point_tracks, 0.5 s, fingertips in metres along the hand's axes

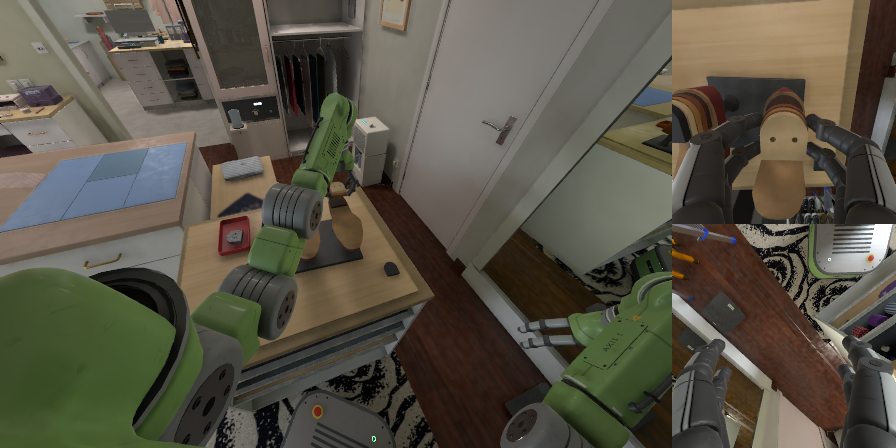R 528 292 526, 0 68 73, -94 -25 23, 126, tips 18 -74 147, 18 74 147, -18 74 147, -18 -74 147. L 6 -113 760, 0 68 73, 97 -18 17, 46, tips 19 31 146, 18 -31 147, -18 -32 146, -18 32 146. Base. Head 20 47. Camera 690, 0 -68 -73
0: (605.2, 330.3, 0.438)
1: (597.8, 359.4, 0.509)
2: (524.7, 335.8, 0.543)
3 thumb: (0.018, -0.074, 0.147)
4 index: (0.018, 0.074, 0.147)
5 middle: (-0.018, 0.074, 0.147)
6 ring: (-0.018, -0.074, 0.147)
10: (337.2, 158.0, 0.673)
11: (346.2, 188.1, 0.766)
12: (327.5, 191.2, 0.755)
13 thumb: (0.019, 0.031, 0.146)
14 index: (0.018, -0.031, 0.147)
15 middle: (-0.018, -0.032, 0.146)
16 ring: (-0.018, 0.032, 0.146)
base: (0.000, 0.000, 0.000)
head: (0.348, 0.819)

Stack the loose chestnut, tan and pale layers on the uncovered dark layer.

0: (605.1, 330.2, 0.438)
1: (597.8, 359.3, 0.509)
2: (524.7, 335.8, 0.543)
10: (337.4, 160.8, 0.679)
11: (344.2, 190.6, 0.771)
12: (329.9, 193.0, 0.762)
13 thumb: (0.018, 0.015, 0.142)
14 index: (0.018, -0.008, 0.140)
15 middle: (-0.018, -0.008, 0.140)
16 ring: (-0.018, 0.009, 0.140)
